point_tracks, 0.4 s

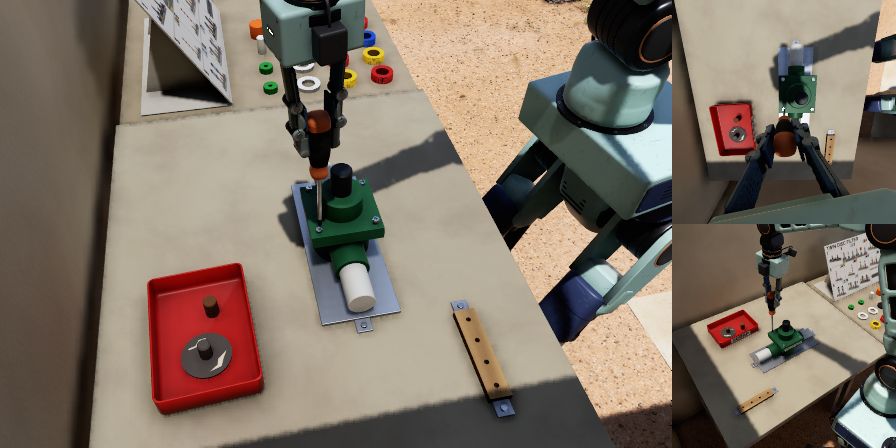R -24 -112 709, 0 67 75, 89 -34 30, 28. Base. Camera 717, 1 -67 -74
0: (312.7, 46.6, 0.620)
1: (297.9, 138.8, 0.702)
2: (333.0, 127.5, 0.716)
base: (0.000, 0.000, 0.000)

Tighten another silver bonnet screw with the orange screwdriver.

0: (311.7, 47.4, 0.619)
1: (313.1, 139.2, 0.702)
2: (316.7, 129.1, 0.715)
